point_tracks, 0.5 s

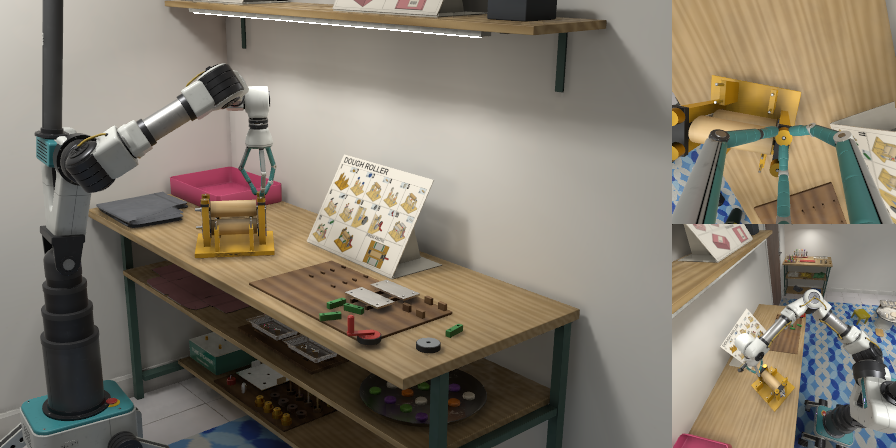R -234 -99 2684, 1 96 29, 97 6 -23, 19, tips 0 -16 198, 13 7 199, -15 8 199. Base. Camera 1663, -1 -96 -29
0: (258.4, 153.4, 2.649)
1: (253.8, 190.9, 2.689)
2: (265.7, 191.6, 2.680)
3: (0.000, -0.016, 0.198)
4: (0.013, 0.007, 0.199)
5: (-0.015, 0.008, 0.199)
base: (0.000, 0.000, 0.000)

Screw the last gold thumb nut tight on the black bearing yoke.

0: (258.7, 153.4, 2.647)
1: (258.9, 190.2, 2.694)
2: (260.8, 192.1, 2.672)
3: (0.000, -0.003, 0.194)
4: (-0.006, 0.001, 0.192)
5: (0.004, -0.005, 0.191)
